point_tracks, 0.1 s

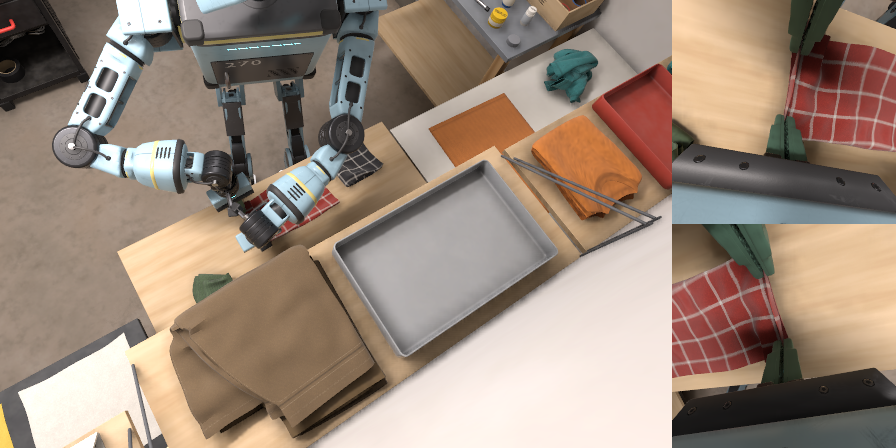R -275 -42 1270, 9 44 89, -85 50 -17, 2. L -219 39 1244, -18 13 98, 84 -49 22, 2. Base. Camera 1988, 10 -35 -93
0: (226.7, 186.7, 1.163)
1: (243.0, 206.4, 1.272)
2: (236.1, 210.3, 1.268)
10: (257.9, 232.3, 1.127)
11: (261.0, 234.8, 1.247)
12: (253.9, 238.8, 1.242)
base: (0.000, 0.000, 0.000)

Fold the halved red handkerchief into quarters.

0: (232.3, 178.9, 1.143)
1: (246.7, 200.2, 1.252)
2: (239.5, 204.1, 1.247)
10: (264.7, 224.8, 1.105)
11: (265.5, 229.1, 1.224)
12: (258.4, 232.9, 1.218)
